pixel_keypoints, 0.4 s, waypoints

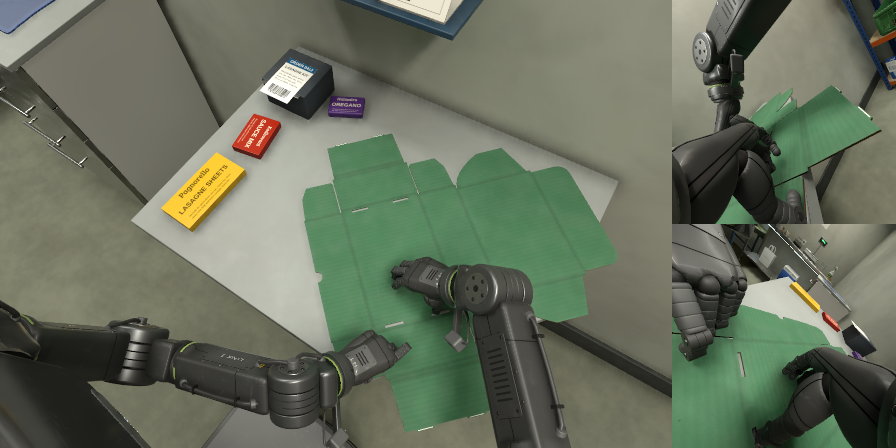R 143 129 751, 8 46 89, -79 -51 34, 70, tips 13 0 106, 17 82 106, 4 82 105, -10 83 102, -23 83 88. L 82 233 709, 30 33 90, -81 58 6, 30, tips 14 -10 91, 13 -68 91, 5 -37 63, -8 -34 56, -18 -33 50. Base. Camera 751, -8 -46 -89

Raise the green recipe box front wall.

R594575502609634500564588502t500497499i500500500m499500501r500500500l500500500 L557729478557742482579706488t500501500i500500499m500500500r500500500l500500500 B500500500
